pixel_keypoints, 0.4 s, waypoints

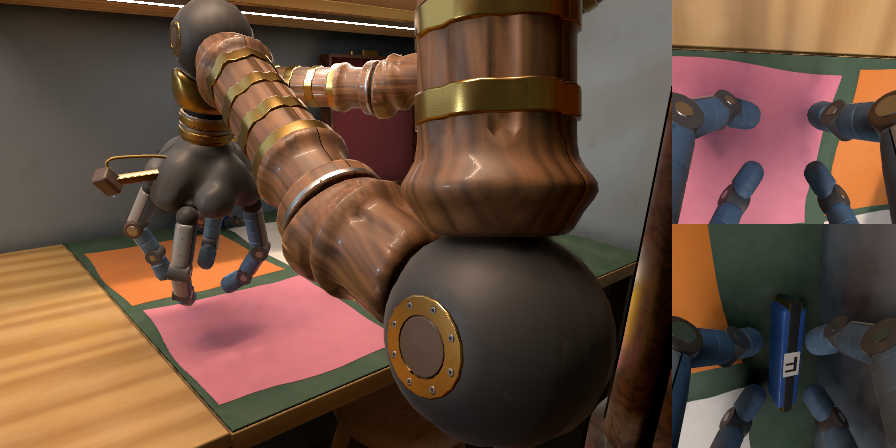R -253 -19 1092, -25 79 56, 21 -52 83, 55, tips 0 -37 178, 37 0 179, 0 38 179, -38 0 179. L -173 61 671, -17 87 46, -98 -18 -3, 60, tips 0 40 179, 40 0 179, 0 -40 179, -40 0 179. Base. Camera 324, 3 -96 -28

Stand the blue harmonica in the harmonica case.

R383409501371493511381475491t500511496i484500494m500483494r517500494 L367442500328563500395580500t500499500i500500500m500500500r500500500 B500500500
